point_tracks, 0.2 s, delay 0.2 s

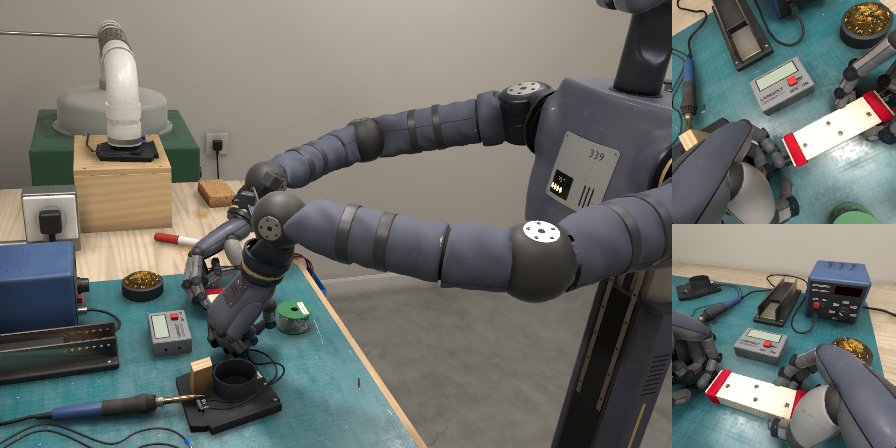R -187 121 980, 14 98 -17, -93 7 -36, 30, tips 12 23 124, 24 68 125, 5 68 125, -10 43 55, -22 41 51. L -124 171 899, 22 70 67, 87 -45 18, 5, tips 17 -32 106, 18 -61 108, 7 -44 74, -10 -40 66, -21 -39 60. Camera 533, 9 -92 -39
0: (210.7, 225.4, 1.000)
1: (233.7, 296.9, 0.989)
2: (202.6, 300.4, 0.971)
3: (0.012, 0.023, 0.124)
4: (0.024, 0.068, 0.125)
5: (0.005, 0.068, 0.125)
6: (-0.010, 0.043, 0.055)
7: (-0.022, 0.041, 0.051)
10: (221.9, 287.5, 0.818)
11: (258.0, 335.1, 0.901)
12: (242.6, 343.4, 0.897)
13: (0.017, -0.032, 0.106)
14: (0.018, -0.061, 0.108)
15: (0.007, -0.044, 0.074)
16: (-0.010, -0.040, 0.066)
17: (-0.021, -0.039, 0.060)

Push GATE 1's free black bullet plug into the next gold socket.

0: (210.0, 226.3, 1.001)
1: (229.6, 298.1, 0.987)
2: (206.4, 300.8, 0.973)
3: (0.012, 0.022, 0.124)
4: (0.024, 0.069, 0.125)
5: (0.006, 0.069, 0.125)
6: (-0.010, 0.044, 0.055)
10: (221.2, 285.8, 0.812)
11: (258.7, 333.6, 0.895)
12: (242.2, 342.3, 0.891)
14: (0.017, -0.064, 0.109)
17: (-0.022, -0.040, 0.059)
